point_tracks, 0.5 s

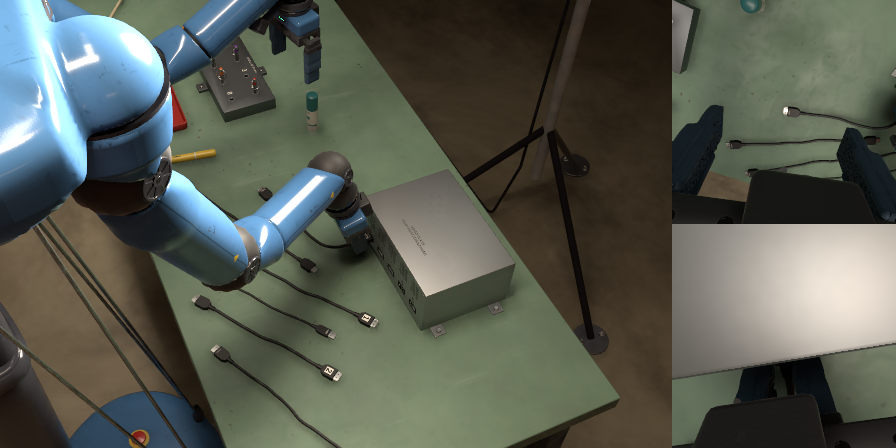R 41 32 1662, 23 53 82, 40 71 -58, 20. L -76 -305 1628, -1 64 77, 61 61 -50, 94. Base. Camera 1335, 1 -64 -77
0: (342.4, 205.4, 1.564)
1: (352.0, 232.3, 1.673)
2: (360.8, 247.4, 1.650)
10: (292.4, 6.8, 1.536)
11: (312.4, 76.1, 1.600)
12: (276.5, 44.4, 1.657)
base: (0.000, 0.000, 0.000)

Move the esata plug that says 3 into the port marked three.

0: (334.0, 207.9, 1.559)
1: (346.1, 238.7, 1.662)
2: (350.5, 246.5, 1.651)
10: (291.6, 6.7, 1.534)
11: (311.7, 76.0, 1.599)
12: (275.8, 44.3, 1.655)
